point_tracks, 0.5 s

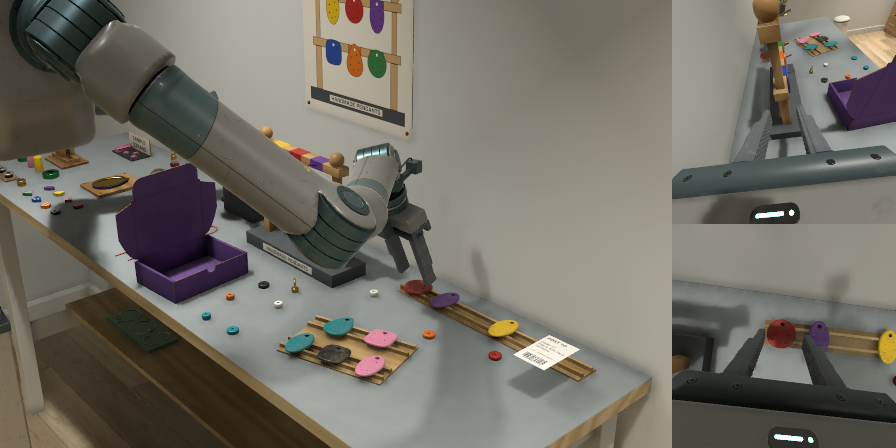R 154 91 1723, 31 75 58, 63 30 -72, 63. L -186 -96 1990, 57 71 -41, -76 27 -59, 42. Base. Camera 826, -2 -92 -40
0: (397.8, 223.6, 1.653)
1: (400.1, 263.3, 1.753)
2: (429.7, 277.6, 1.693)
10: (223.8, 143.7, 2.039)
11: (240.0, 183.4, 1.972)
12: (262.9, 176.8, 2.008)
base: (0.000, 0.000, 0.000)

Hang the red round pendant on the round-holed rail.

0: (397.7, 225.5, 1.658)
1: (400.0, 264.9, 1.757)
2: (429.5, 279.3, 1.697)
10: (223.8, 143.7, 2.040)
11: (240.0, 183.4, 1.972)
12: (262.9, 176.8, 2.008)
